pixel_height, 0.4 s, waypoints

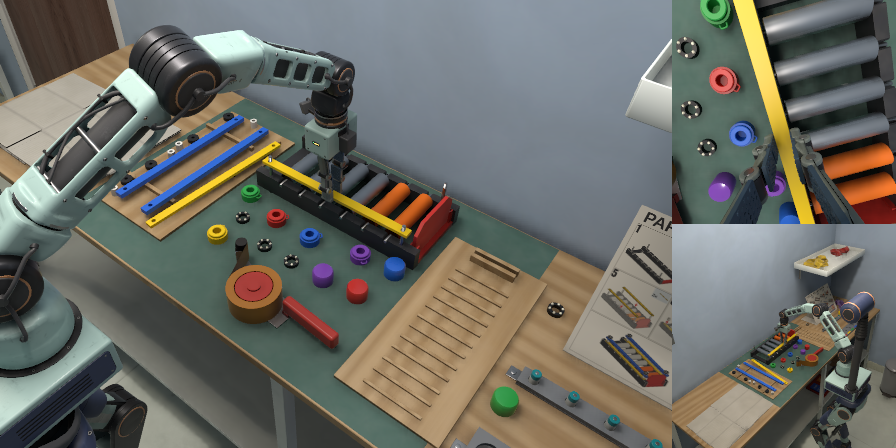R 10 820 939, 3 100 3, 60 -4 80, 19. Base. Camera 924, 2 70 71, 100 -2 0

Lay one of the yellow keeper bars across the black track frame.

R331196080497500503481 B500500500
